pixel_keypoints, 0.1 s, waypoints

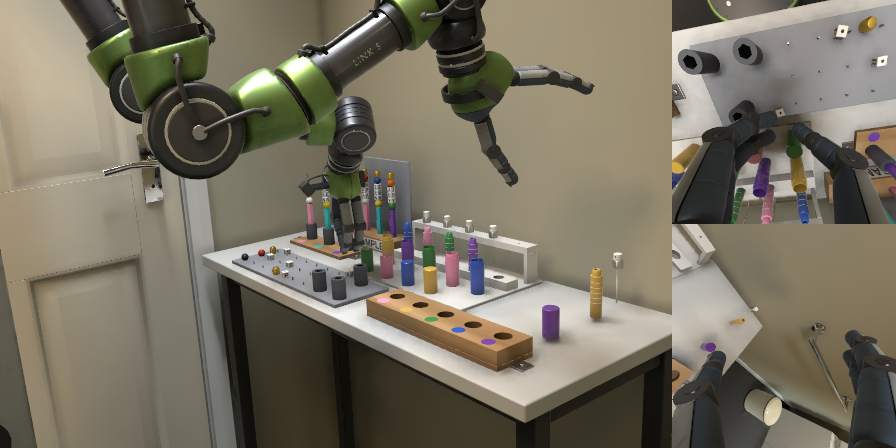R 274 -124 923, 81 45 38, 55 -80 -25, 126, tips 0 -75 146, 12 74 147, -12 74 147. L 20 34 1300, 7 97 24, -35 -20 91, 16, tips 0 17 146, 12 -16 147, -12 -16 146. Base. Camera 416, -7 -97 -24

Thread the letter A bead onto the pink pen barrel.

R638289500i500500500m500500500 L506436497507527498515534494t500500500i500500500m500500500 B500500500
